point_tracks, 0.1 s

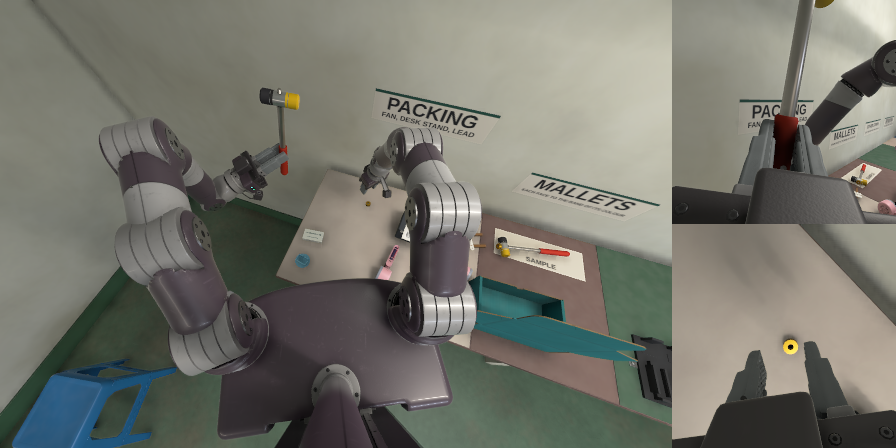R 129 -146 966, -10 27 96, 84 -50 23, 38. L -147 -187 638, 86 -51 -7, 46 82 -33, 20. Base. Camera 899, 0 -47 -88
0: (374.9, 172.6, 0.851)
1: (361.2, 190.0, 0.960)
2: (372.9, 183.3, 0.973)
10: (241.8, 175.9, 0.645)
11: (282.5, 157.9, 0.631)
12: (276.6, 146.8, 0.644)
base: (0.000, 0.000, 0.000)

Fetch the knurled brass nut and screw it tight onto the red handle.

0: (373.5, 171.7, 0.858)
1: (362.8, 193.2, 0.961)
2: (369.8, 182.7, 0.980)
10: (241.6, 175.9, 0.645)
11: (280.8, 154.9, 0.633)
12: (277.8, 149.4, 0.640)
